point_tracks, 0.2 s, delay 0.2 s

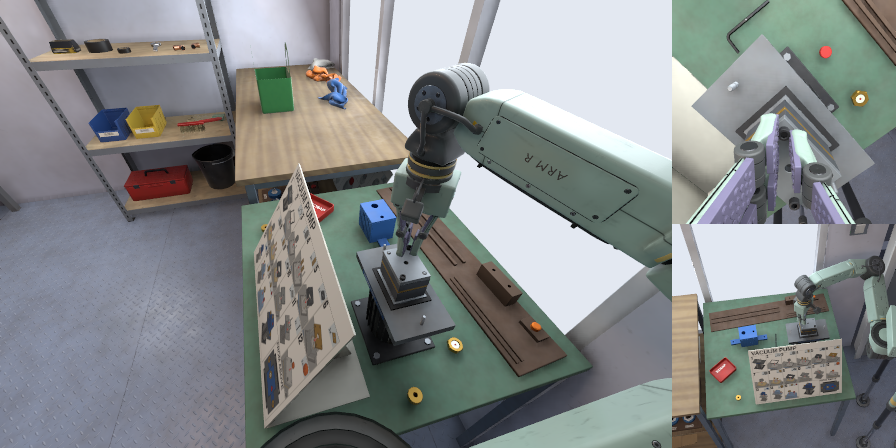R 131 35 491, 0 74 67, 89 31 -34, 8. Base. Head 0 42. Camera 586, 0 -74 -67
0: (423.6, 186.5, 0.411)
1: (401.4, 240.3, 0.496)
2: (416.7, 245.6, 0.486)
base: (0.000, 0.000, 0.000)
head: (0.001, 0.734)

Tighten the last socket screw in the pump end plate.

0: (420.8, 184.5, 0.415)
1: (404.9, 236.7, 0.503)
2: (408.3, 244.7, 0.488)
